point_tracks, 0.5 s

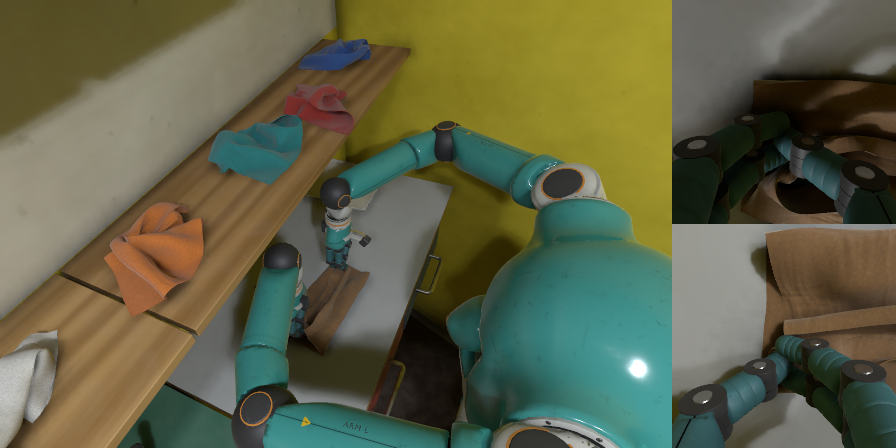R 15 100 1047, 6 72 70, -46 64 -62, 0, tips 0 -3 146, 12 3 148, -12 4 146. L -90 237 925, 5 71 70, 41 -66 63, 0, tips 0 2 146, 12 -5 147, -12 -3 147. Base. Camera 1659, -7 -70 -71
0: (338.1, 229.0, 0.964)
1: (342.4, 258.8, 1.053)
2: (338.9, 264.1, 1.041)
3: (0.000, -0.003, 0.146)
4: (0.012, 0.003, 0.148)
5: (-0.012, 0.004, 0.146)
10: (289.2, 295.3, 0.841)
11: (298.1, 322.0, 0.931)
12: (294.0, 329.1, 0.919)
13: (0.000, 0.002, 0.146)
14: (0.012, -0.005, 0.147)
15: (-0.012, -0.003, 0.147)
base: (0.000, 0.000, 0.000)

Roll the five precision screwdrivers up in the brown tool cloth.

0: (338.6, 223.0, 0.937)
1: (340.5, 246.7, 1.043)
2: (337.1, 263.8, 1.005)
3: (0.000, -0.029, 0.145)
4: (0.012, 0.026, 0.146)
5: (-0.012, 0.026, 0.146)
10: (291.6, 286.1, 0.821)
11: (298.5, 304.8, 0.929)
12: (294.0, 327.0, 0.891)
13: (0.000, 0.029, 0.146)
14: (0.012, -0.026, 0.147)
15: (-0.012, -0.026, 0.147)
